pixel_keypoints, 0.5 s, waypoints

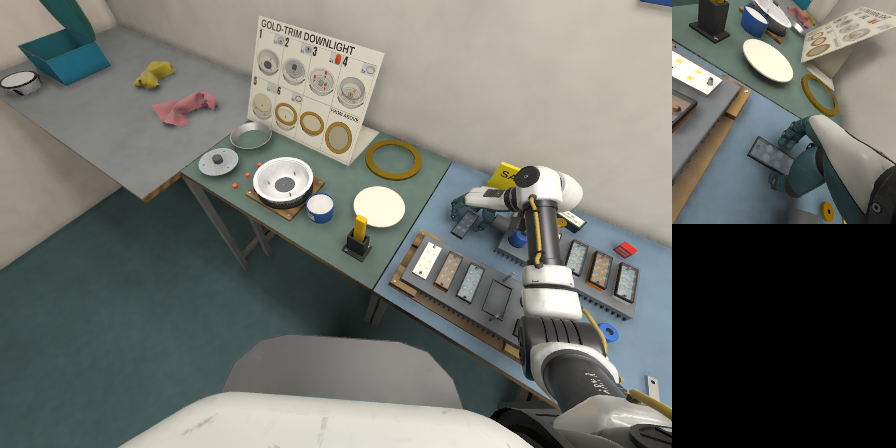R 360 -6 758, 0 55 83, -74 -56 37, 43, tips 15 18 124, 23 76 125, 6 76 125, -10 40 66, -21 39 59. Base. Camera 646, 0 -56 -83

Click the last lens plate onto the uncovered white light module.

R647455505637505507619489502t500505500i500495500m500496500r500500500l500500500 B500500500
